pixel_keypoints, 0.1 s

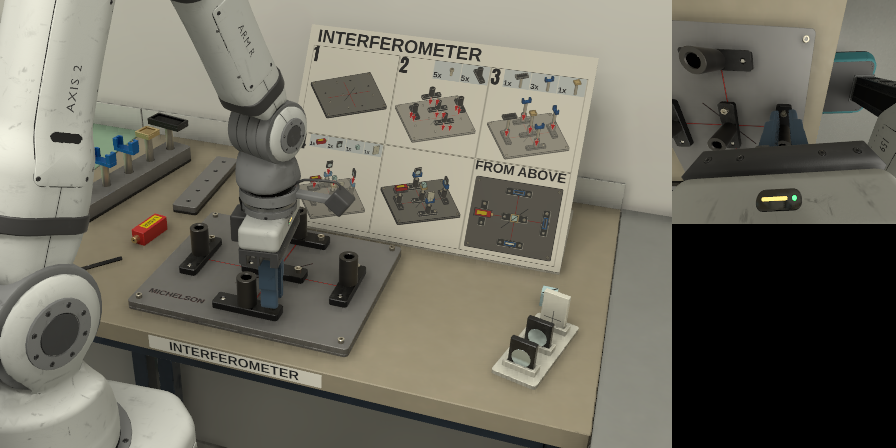R -79 85 1096, -1 87 50, -19 49 -85, 14. Base. Camera 670, 1 -87 -50

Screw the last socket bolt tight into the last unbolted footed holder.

R433487505433601504439623505 B500500500
